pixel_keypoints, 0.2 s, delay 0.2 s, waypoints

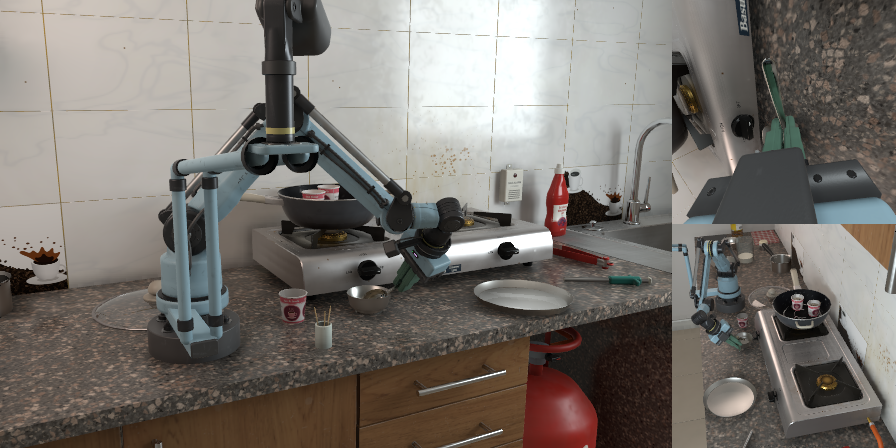R 137 118 1248, -30 63 72, 52 74 -43, 7. Camera 1245, 0 -98 -21

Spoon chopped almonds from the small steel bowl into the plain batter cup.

R586523507563582498569592498
